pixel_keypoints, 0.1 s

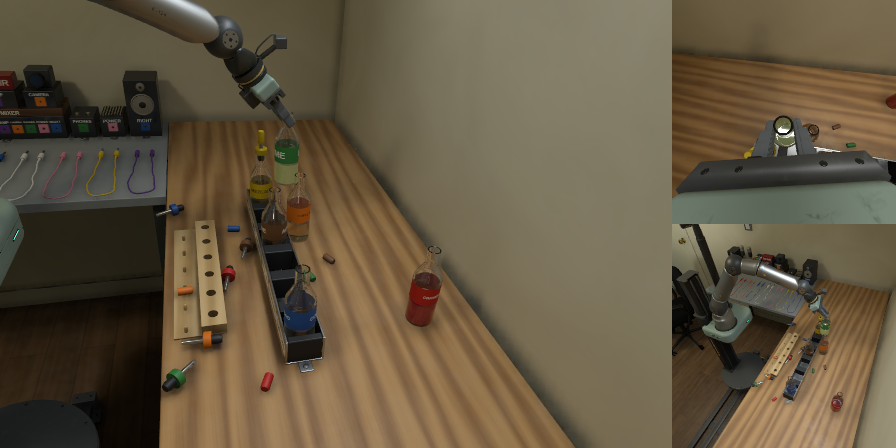R -112 -237 1056, 47 54 70, 49 50 -71, 25. Base. Camera 655, 9 -84 -53

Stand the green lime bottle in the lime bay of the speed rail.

R404286474436346467439350484 B500500500
